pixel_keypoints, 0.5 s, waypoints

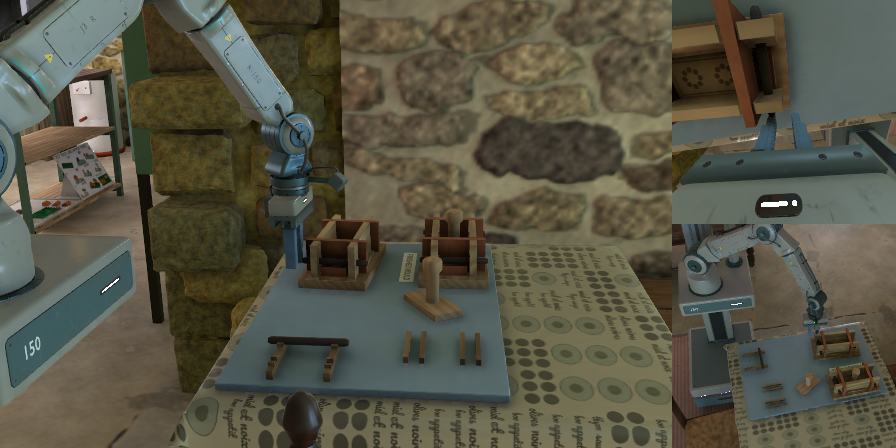R -73 61 1375, 3 96 29, -23 29 -93, 22. Camera 1249, -3 -96 -29

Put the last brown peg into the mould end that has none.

R451436488459529493450544484
